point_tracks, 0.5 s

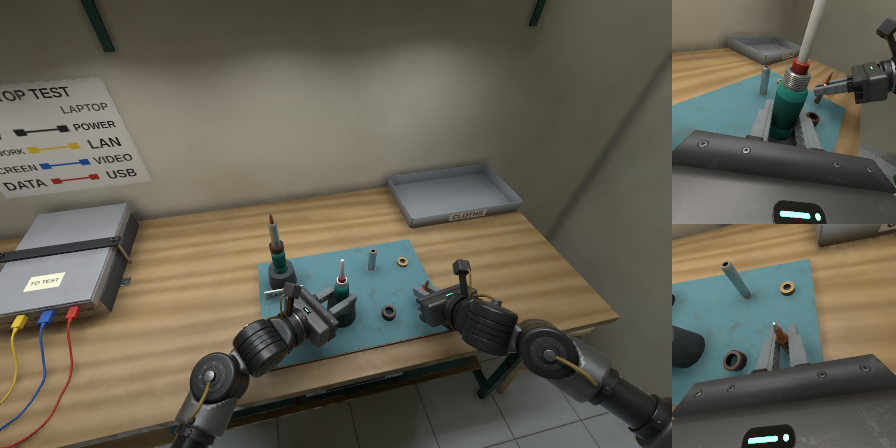R 197 152 728, -28 -9 96, 94 -24 25, 13. L 19 150 684, 73 -32 61, 67 51 -54, 29. Camera 665, 0 -72 -69
0: (454.5, 307.5, 0.613)
1: (414.9, 291.5, 0.724)
2: (427.4, 287.3, 0.732)
10: (299.4, 321.3, 0.611)
11: (351.9, 300.4, 0.670)
12: (336.3, 286.0, 0.697)

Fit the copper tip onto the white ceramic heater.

0: (457.7, 290.8, 0.572)
1: (416.9, 276.1, 0.684)
2: (424.8, 273.3, 0.689)
10: (299.5, 321.2, 0.611)
11: (347.3, 296.0, 0.678)
12: (340.9, 290.1, 0.689)
